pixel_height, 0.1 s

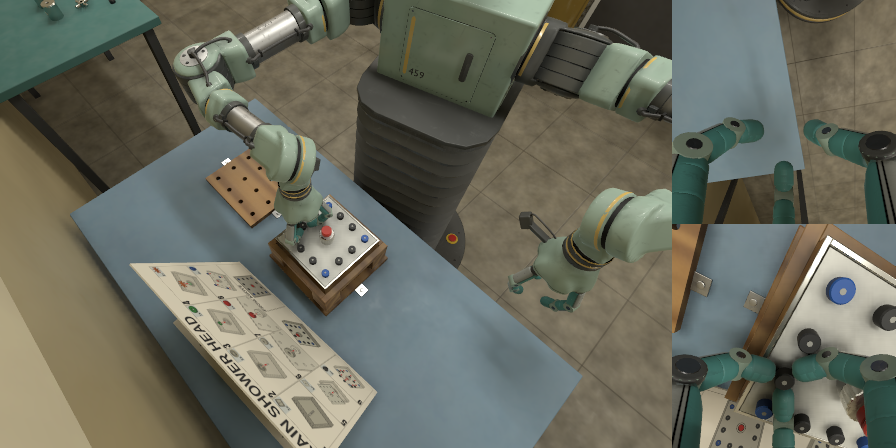R -79 718 384, 0 100 0, 65 0 -76, 17, tips 0 -16 132, 15 8 132, -15 8 132. L 353 649 221, 0 100 0, 46 0 89, 39, tips 0 27 146, 24 -14 147, -24 -14 147. Base. Camera 818, -1 88 48, 100 1 0

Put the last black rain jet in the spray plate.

R302226101500500500503t500498500i501501500m499500500 L534286169500500500501t500500500i500500500m500499500 B500500500
